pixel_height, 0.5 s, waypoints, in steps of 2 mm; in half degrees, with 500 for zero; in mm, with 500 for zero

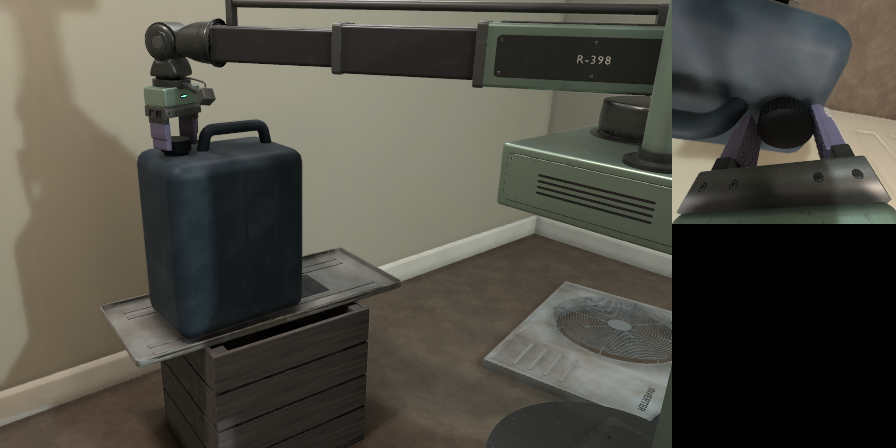R -305 240 1135, 0 100 0, -49 0 -87, 61. Camera 1006, 1 34 94, 100 -2 0

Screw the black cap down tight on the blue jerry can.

R175139383500376499500
